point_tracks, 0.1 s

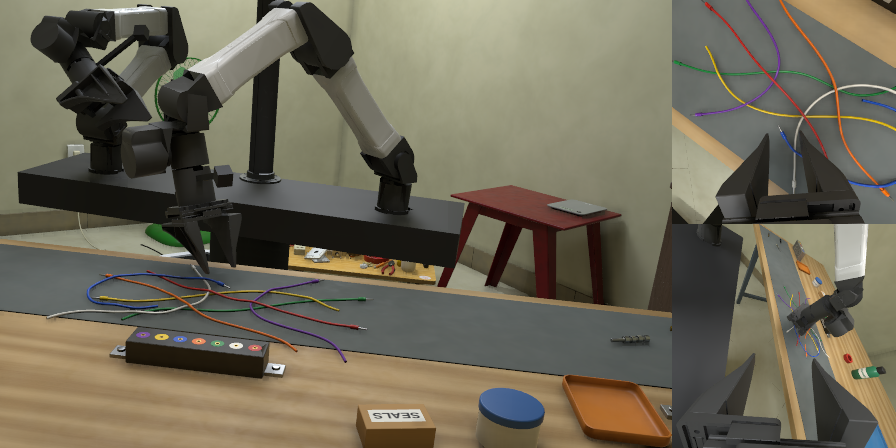R -358 -208 1250, 56 73 -38, -30 -25 -92, 75. L -172 57 1037, 16 98 10, -82 19 -53, 40. Camera 396, 9 -96 -28
0: (104.2, 62.0, 1.296)
1: (148.2, 116.1, 1.294)
2: (118.1, 94.4, 1.206)
10: (204.1, 181.4, 1.025)
11: (199.5, 266.4, 1.021)
12: (236.6, 257.6, 1.053)

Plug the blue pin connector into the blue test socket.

10: (195.6, 183.3, 1.033)
11: (202.2, 267.1, 1.020)
12: (234.9, 255.9, 1.060)
